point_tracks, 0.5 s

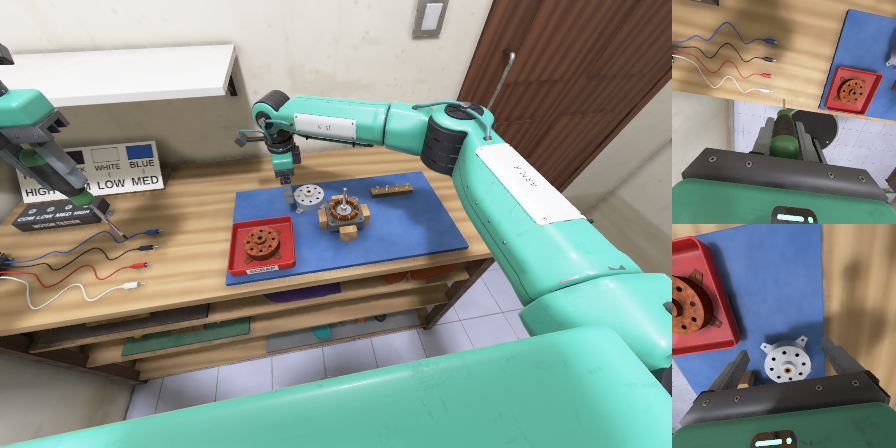R -135 -110 696, 0 64 77, -19 -75 63, 106. L -417 -67 376, 0 64 77, 99 -12 10, 29. Base. Head -10 50. Camera 548, 0 -64 -77
0: (279.8, 146.7, 0.604)
1: (288.8, 199.5, 0.657)
2: (285.8, 170.3, 0.736)
10: (-26.9, 97.7, 0.284)
11: (79.0, 177.2, 0.379)
12: (43.8, 180.4, 0.374)
base: (0.000, 0.000, 0.000)
head: (-0.175, 0.871)

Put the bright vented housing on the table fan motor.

0: (302.2, 143.6, 0.606)
1: (310.1, 196.4, 0.658)
2: (303.5, 167.7, 0.737)
10: (-26.7, 97.2, 0.284)
11: (68.9, 177.9, 0.377)
12: (54.4, 179.2, 0.375)
base: (0.000, 0.000, 0.001)
